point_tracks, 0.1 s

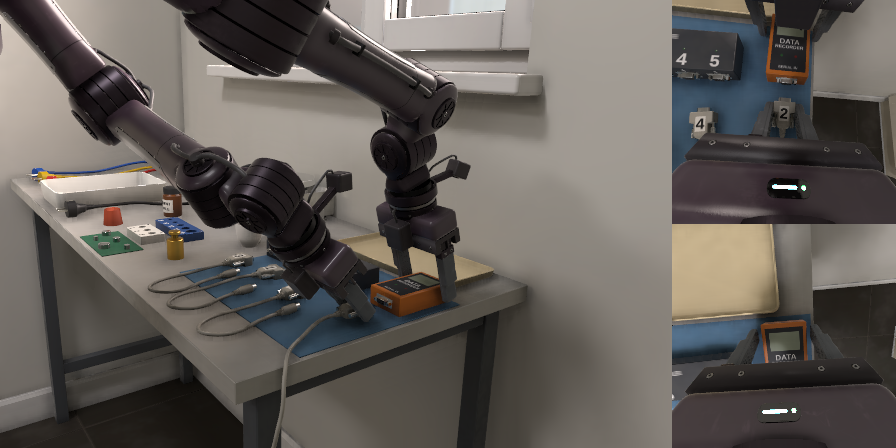R 130 84 831, 21 88 42, 61 22 -76, 74. L 25 106 753, 48 65 58, 61 22 -76, 30. Base. Camera 317, 3 -97 -26
0: (412.7, 206.9, 0.780)
1: (402.4, 272.1, 0.867)
2: (450.2, 291.9, 0.795)
10: (307.0, 246.3, 0.684)
11: (366.7, 310.7, 0.735)
12: (342.3, 298.1, 0.772)
base: (0.000, 0.000, 0.000)

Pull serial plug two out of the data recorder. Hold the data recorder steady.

0: (412.8, 207.0, 0.780)
1: (402.5, 272.3, 0.866)
2: (450.3, 292.0, 0.794)
10: (307.1, 246.2, 0.684)
11: (359.3, 306.7, 0.746)
12: (349.5, 301.6, 0.761)
